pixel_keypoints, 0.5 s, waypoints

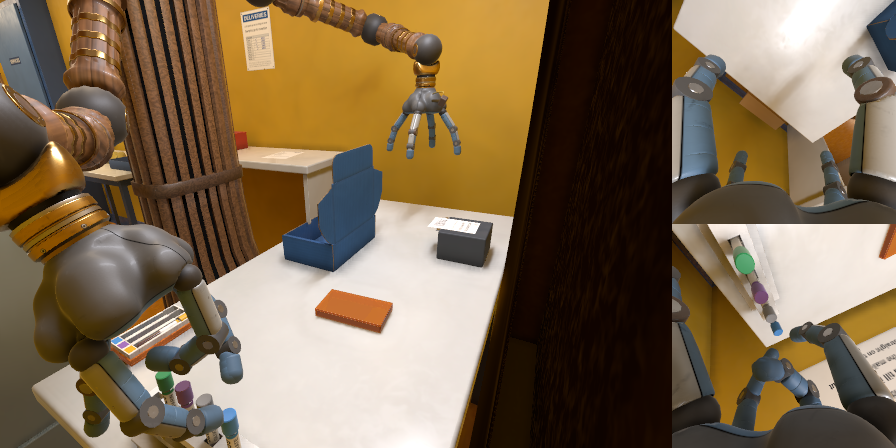R -114 159 323, 53 80 27, 84 -47 -26, 106, tips 0 -151 152, 25 0 179, 0 -26 114, -25 0 179. L 277 -244 1077, 4 93 36, -52 33 -79, 195, tips 0 110 179, 110 0 179, 0 -110 179, -110 0 179. Base. Camera 401, -4 -93 -36

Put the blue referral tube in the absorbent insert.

R302631524t500500500i500500500m500500500r499500500 L587327500573394500594379500 B500500500
